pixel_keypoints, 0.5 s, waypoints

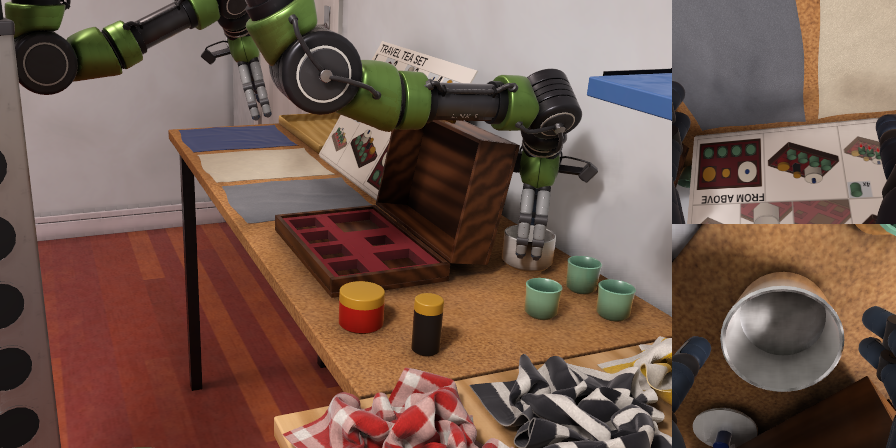R 308 17 1206, -3 93 36, -25 34 -91, 105, tips 0 -61 146, 12 61 147, -12 61 147. L -150 -240 1505, 23 90 37, -10 -35 93, 126, tips 0 75 145, 12 -74 147, -12 -74 147. Base. Camera 1263, 3 -94 -35

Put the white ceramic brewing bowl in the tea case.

R700411502691502497691539508t500508500i500493500m500493500
